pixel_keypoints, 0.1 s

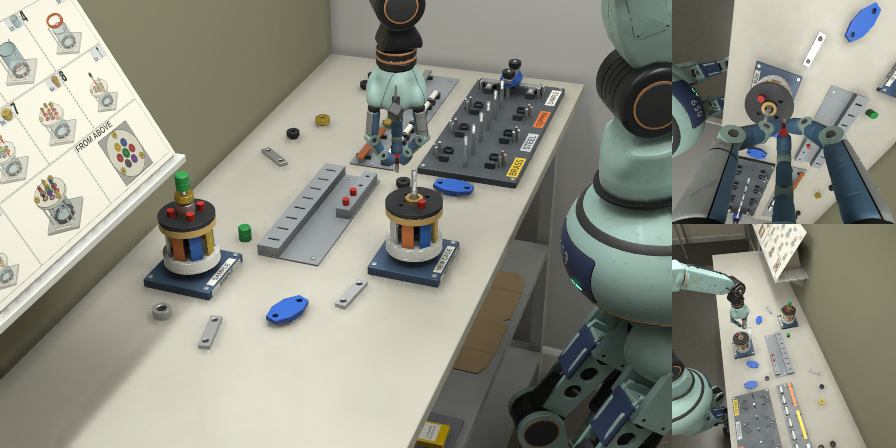R 94 -108 1637, 3 85 53, -83 -27 48, 7, tips 0 -12 146, 10 5 147, -10 6 146. Base. Camera 977, -4 -85 -52

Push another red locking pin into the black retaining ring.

R562318509568426509558421507t500508496i489494494m510494494 B500500500
